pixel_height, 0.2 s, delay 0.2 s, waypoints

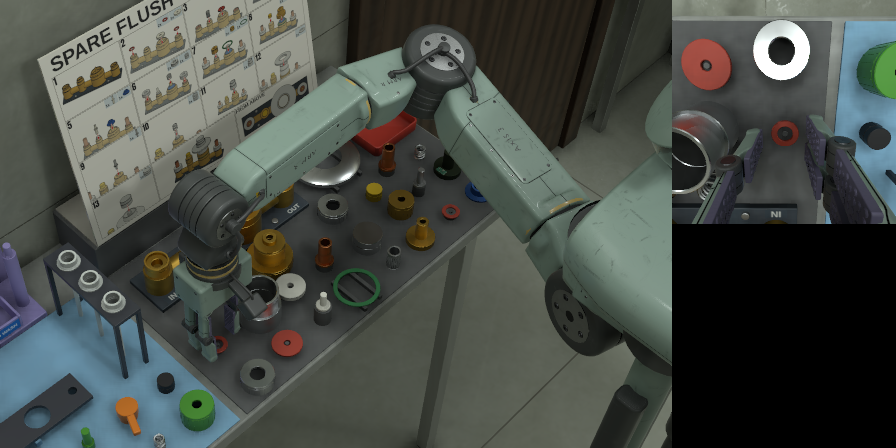R -110 1208 839, 0 100 0, -70 0 -71, 38. Camera 1246, 3 76 65, 100 -4 0

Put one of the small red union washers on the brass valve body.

R216336026500500500486
